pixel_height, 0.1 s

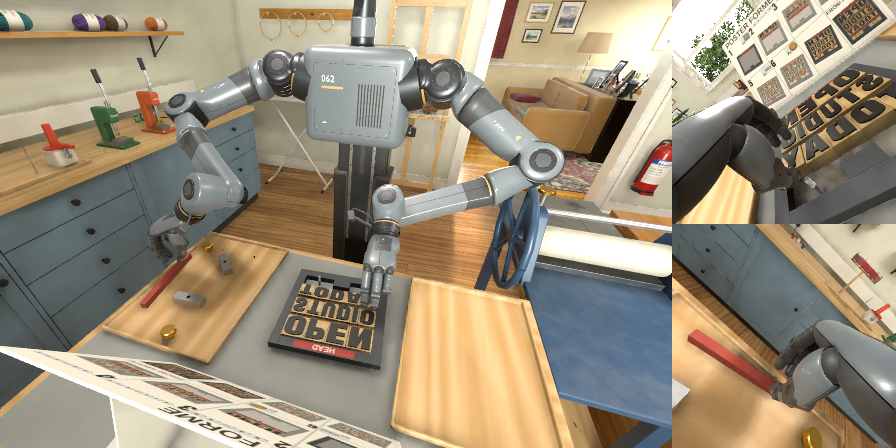R -395 486 580, -7 100 2, -99 -7 15, 18, tips 17 30 123, 25 64 125, 6 64 125, -13 40 67. L 87 494 467, -6 94 -33, 18 33 92, 39, tips 16 -18 124, 26 -74 125, 6 -74 125, -13 -40 66. Base. Camera 538, 1 55 84, 100 -2 0

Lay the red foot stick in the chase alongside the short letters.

R172255053500500500500t500500500i500500500m500500499r500500500 L370289058500500500499t500500500i500500500m500500500r500500500 B500500500
